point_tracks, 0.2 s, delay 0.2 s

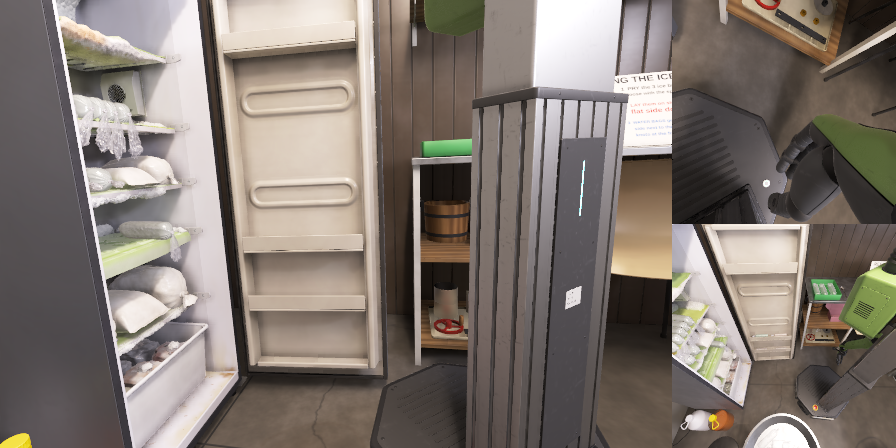R 470 185 898, -16 88 -44, 50 46 73, 25, tips 15 27 124, 21 67 125, 4 67 126, -13 68 122. Base. Camera 882, -5 -98 -19
0: (518.1, 252.7, 0.952)
1: (520.4, 293.6, 0.882)
2: (522.6, 299.1, 0.915)
3: (0.015, 0.027, 0.124)
4: (0.021, 0.067, 0.125)
5: (0.004, 0.067, 0.126)
6: (-0.013, 0.068, 0.122)
base: (0.000, 0.000, 0.000)

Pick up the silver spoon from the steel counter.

0: (516.2, 237.5, 0.979)
1: (520.3, 276.7, 0.909)
2: (522.8, 282.1, 0.943)
3: (0.015, 0.026, 0.124)
5: (0.004, 0.068, 0.126)
